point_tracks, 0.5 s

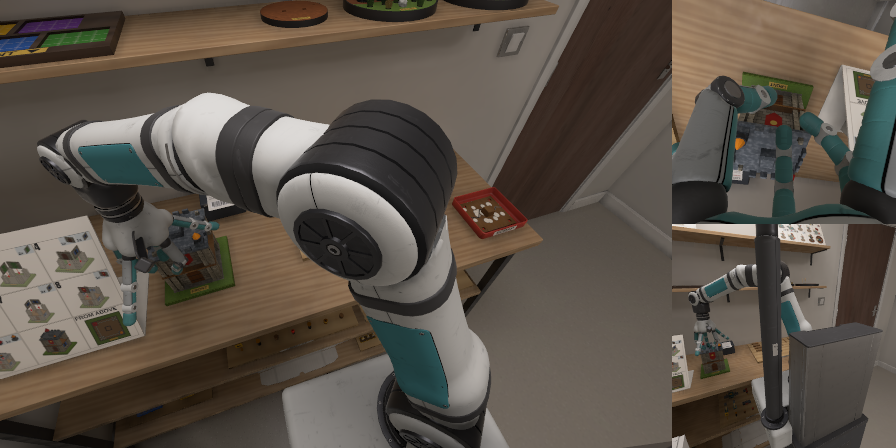R -327 77 587, 1 67 74, -93 -28 26, 33, tips 0 -25 146, 113 -37 129, 15 20 146, -14 19 146, -109 -35 132. Base. Head -18 49. Camera 716, 0 -65 -76
0: (133.1, 221.2, 0.498)
1: (175.3, 267.6, 0.580)
2: (153.9, 259.1, 0.594)
3: (0.000, -0.025, 0.146)
4: (0.113, -0.037, 0.129)
5: (0.015, 0.020, 0.146)
6: (-0.014, 0.019, 0.146)
7: (-0.109, -0.035, 0.132)
base: (0.000, 0.000, 0.000)
head: (-0.309, 0.862)

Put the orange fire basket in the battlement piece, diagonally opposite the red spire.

done
